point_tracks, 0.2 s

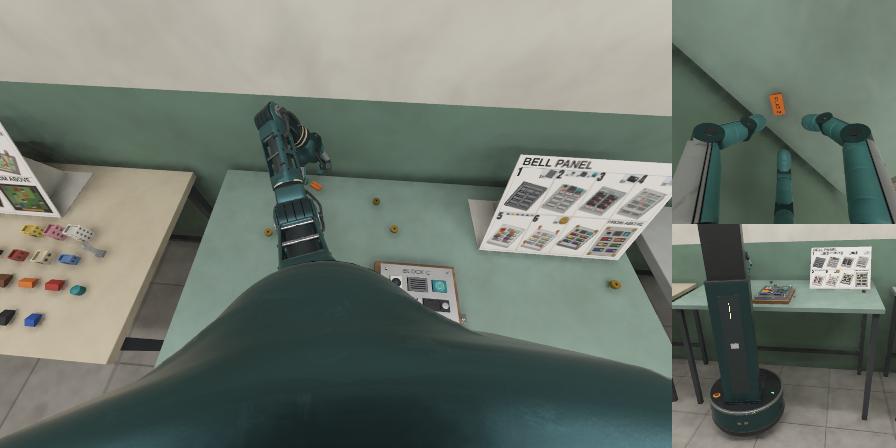R -87 -171 805, -1 40 92, -97 21 -10, 49, tips 0 -33 153, 28 16 152, -28 16 152. Base. Head -7 62. Camera 1571, 0 -47 -88
0: (304.9, 146.1, 0.695)
1: (319.0, 169.2, 0.809)
2: (298.4, 173.1, 0.802)
3: (0.000, -0.033, 0.153)
4: (0.028, 0.016, 0.152)
5: (-0.028, 0.016, 0.152)
base: (0.000, 0.000, 0.000)
head: (-0.117, 1.083)

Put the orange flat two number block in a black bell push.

0: (307.4, 147.6, 0.703)
1: (319.9, 168.9, 0.819)
2: (301.4, 177.3, 0.804)
4: (0.028, 0.017, 0.152)
5: (-0.028, 0.017, 0.152)
